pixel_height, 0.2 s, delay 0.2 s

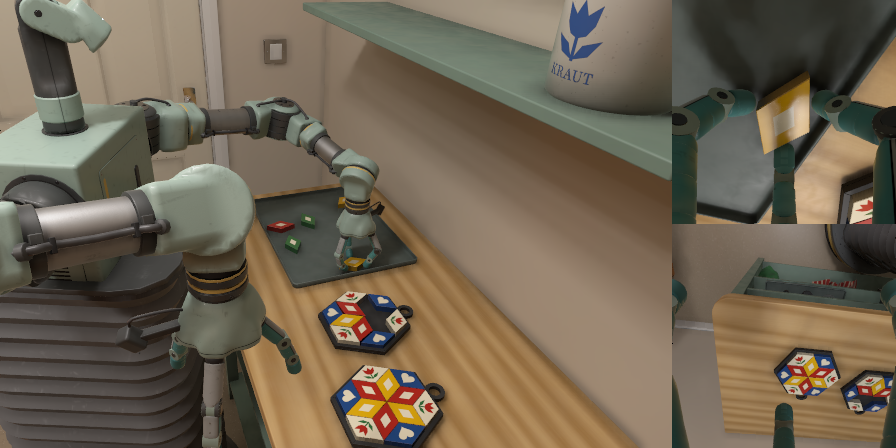R -106 465 402, 0 100 0, 2 0 100, 142, tips 0 -82 147, 71 41 147, -71 41 147. L 73 725 1043, 0 100 0, 97 0 -24, 48, tips 0 32 147, 28 -16 147, -27 -16 147. Base. Camera 749, 2 51 86, 100 -4 0

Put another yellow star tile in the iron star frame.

R228387284 L353260024500500500479t500493497i490505497m509504497 B500500500
